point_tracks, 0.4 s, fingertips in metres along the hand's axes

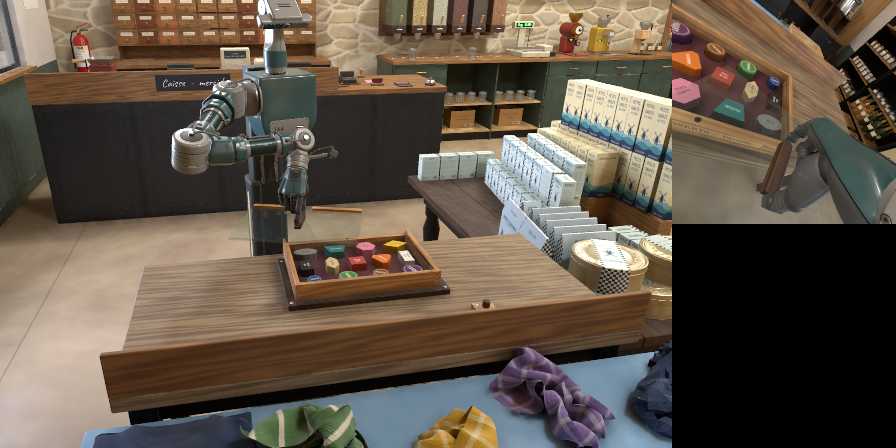R -105 -19 1537, 0 92 39, -12 39 -91, 50, tips 15 3 125, 15 91 126, 6 45 63, -10 43 56, -22 42 51. Base. Camera 699, 1 -92 -40
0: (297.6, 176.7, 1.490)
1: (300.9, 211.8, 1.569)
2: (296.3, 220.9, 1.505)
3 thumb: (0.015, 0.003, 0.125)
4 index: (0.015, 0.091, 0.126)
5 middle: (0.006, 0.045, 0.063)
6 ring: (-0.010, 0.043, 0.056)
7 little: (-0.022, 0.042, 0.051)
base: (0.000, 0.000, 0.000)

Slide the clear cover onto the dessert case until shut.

0: (323.4, 168.7, 1.559)
1: (323.3, 203.5, 1.631)
2: (324.7, 210.1, 1.581)
3 thumb: (0.018, 0.033, 0.123)
4 index: (0.017, 0.063, 0.125)
7 little: (-0.021, 0.042, 0.051)
